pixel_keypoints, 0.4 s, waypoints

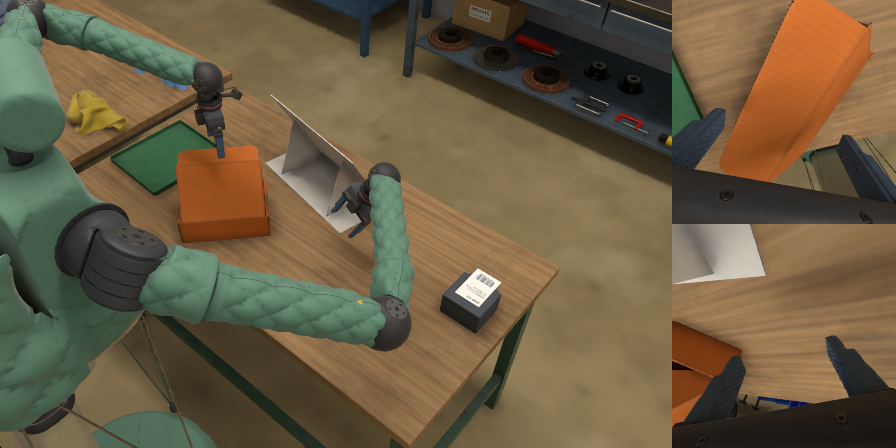R 24 -6 1910, -51 56 65, 55 80 -25, 80. L -349 -236 1914, 0 75 66, 38 61 -70, 110. Base. Camera 2251, 1 -70 -71

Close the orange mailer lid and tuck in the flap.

R529459500498475500517516500 L377340515386409518376377512 B500500500
